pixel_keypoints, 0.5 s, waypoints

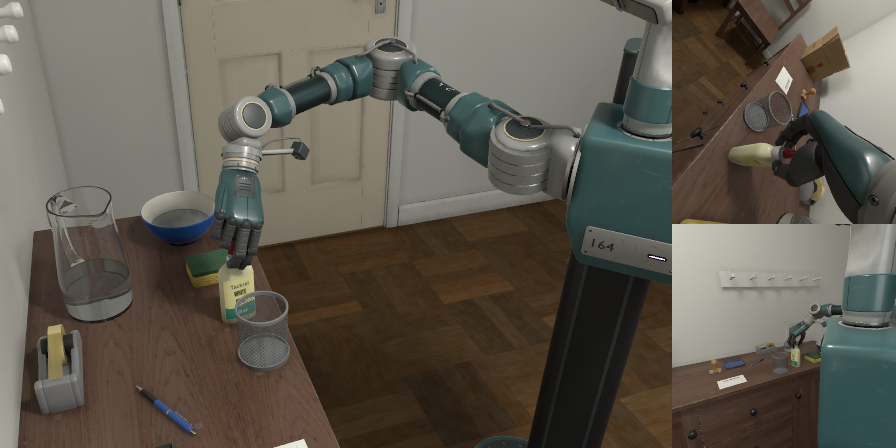R -164 53 1102, -31 86 40, 30 49 -82, 19, tips 15 28 124, 24 63 126, 6 62 125, -10 40 63, -21 39 57. Camera 742, 1 -86 -52

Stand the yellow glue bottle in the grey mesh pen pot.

R417419482396513478399524488t501513497i499492498m500494498r500500495l500500496
